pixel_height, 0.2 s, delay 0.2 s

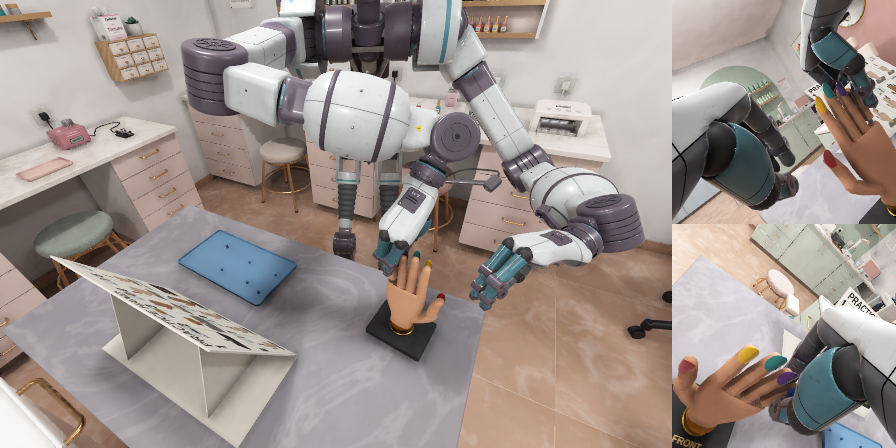R 85 446 429, -19 98 6, -65 -8 -75, 1, tips 22 42 153, 25 73 155, 9 55 79. L 240 452 349, -61 74 -28, 67 67 31, 10, tips 22 -43 153, 30 -73 155, 6 -73 155. Base. Camera 646, -3 62 78, 100 6 0

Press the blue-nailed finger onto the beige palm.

R391264197500500500499t503509497i500491497m500500500 L485294194500500500501t500500500i500500500m500500500 B500500500
